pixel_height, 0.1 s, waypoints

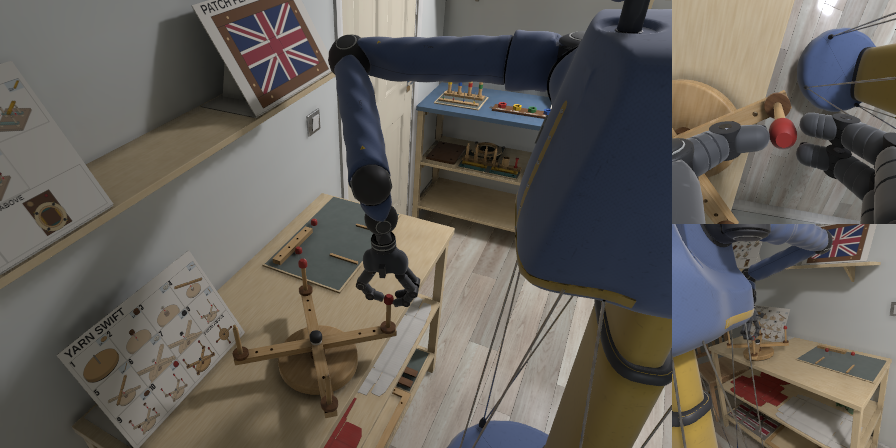R 100 916 946, 9 100 1, 96 -9 -25, 25, tips 0 -25 159, 15 23 160, -15 23 160. Base. Camera 1112, -2 58 82, 100 4 0

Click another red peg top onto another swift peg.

R388295209500500500501t500499500i500502500m500502500 B500500500
